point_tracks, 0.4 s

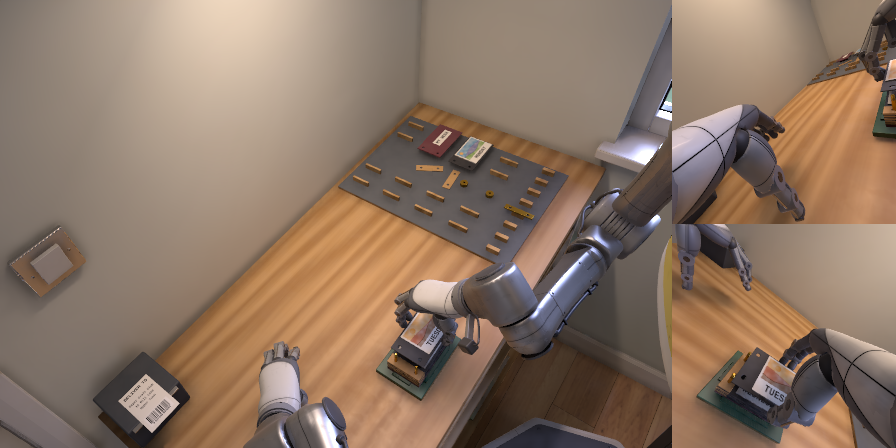R 167 198 970, 7 65 76, -80 -42 43, 66, tips 12 9 134, 26 92 136, 7 92 135, -11 45 63. L -67 292 939, 14 36 92, 27 88 -39, 104, tips 9 10 133, 25 -112 135, 6 -113 135, -11 -113 131. Base. Camera 956, -9 -66 -75
0: (428.5, 294.1, 0.879)
1: (444.6, 340.8, 0.952)
2: (404.4, 317.2, 0.989)
3: (0.012, 0.009, 0.134)
4: (0.026, 0.092, 0.136)
5: (0.007, 0.092, 0.135)
6: (-0.011, 0.045, 0.063)
10: (282.5, 378.2, 0.829)
11: (306.5, 419.2, 0.915)
12: (289.9, 350.8, 0.963)
13: (0.009, 0.010, 0.133)
14: (0.025, -0.112, 0.135)
15: (0.006, -0.113, 0.135)
16: (-0.011, -0.113, 0.131)
base: (0.000, 0.000, 0.000)

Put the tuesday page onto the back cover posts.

0: (428.9, 293.3, 0.881)
1: (441.4, 338.0, 0.956)
2: (408.1, 318.4, 0.988)
3: (0.012, 0.016, 0.134)
4: (0.025, 0.089, 0.136)
5: (0.007, 0.088, 0.135)
10: (282.5, 378.3, 0.828)
11: (306.4, 419.3, 0.915)
12: (289.9, 350.9, 0.963)
